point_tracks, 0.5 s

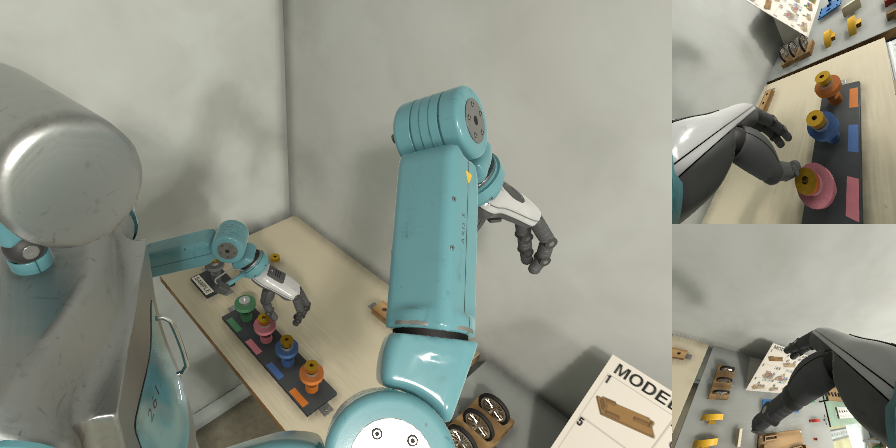R 190 51 580, -3 81 59, 98 -10 19, 96, tips 15 -12 123, 21 106 124, 4 106 125. L -117 208 1043, -3 81 59, -100 -7 4, 33, tips 15 -26 123, 24 -75 126, 7 -74 125. Base. Camera 1670, 3 -81 -59
0: (511.9, 180.4, 0.510)
1: (443.9, 269.3, 0.569)
2: (529.0, 258.3, 0.591)
3: (0.015, -0.012, 0.123)
4: (0.021, 0.106, 0.124)
5: (0.004, 0.106, 0.125)
10: (280.9, 276.2, 0.972)
11: (271.1, 314.9, 1.044)
12: (294.7, 316.7, 1.042)
13: (0.015, -0.026, 0.123)
14: (0.024, -0.075, 0.126)
15: (0.007, -0.074, 0.125)
base: (0.000, 0.000, 0.000)

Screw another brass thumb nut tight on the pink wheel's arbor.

0: (511.7, 180.4, 0.510)
1: (443.7, 269.3, 0.569)
2: (528.9, 258.3, 0.591)
10: (276.3, 280.6, 0.963)
11: (264.1, 319.4, 1.034)
12: (292.9, 321.5, 1.032)
13: (0.019, -0.015, 0.125)
